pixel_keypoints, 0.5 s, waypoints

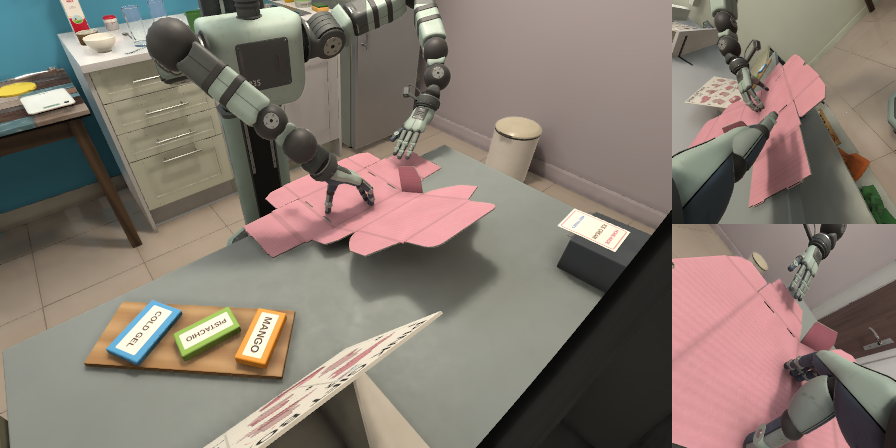R 28 -47 895, 9 81 58, 92 -29 27, 81, tips 13 -10 103, 18 90 104, 2 91 105, -11 90 102. L 208 -211 1071, -1 80 59, 55 -49 68, 24, tips 47 -87 62, 22 -118 84, 4 -129 86, -14 -119 85. Base. Camera 1379, -3 -76 -65

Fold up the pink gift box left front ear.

R507410511492485512527470510t501504500i500500500m500499502r500500500 L565326584561383570554389562t499500500i501497496m500500499r499498497 B500500500
